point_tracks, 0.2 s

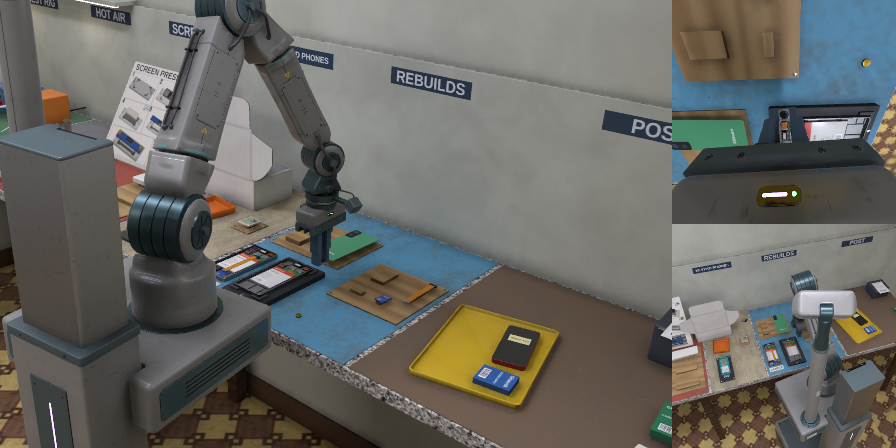R -33 71 1600, -3 92 40, -60 30 -74, 15. Base. Camera 771, 3 -91 -40
0: (320.5, 203.7, 1.552)
1: (324.4, 253.8, 1.613)
2: (314.0, 259.4, 1.587)
base: (0.000, 0.000, 0.000)

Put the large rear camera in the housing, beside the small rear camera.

0: (299.9, 196.7, 1.583)
1: (304.2, 246.3, 1.643)
2: (294.6, 251.0, 1.620)
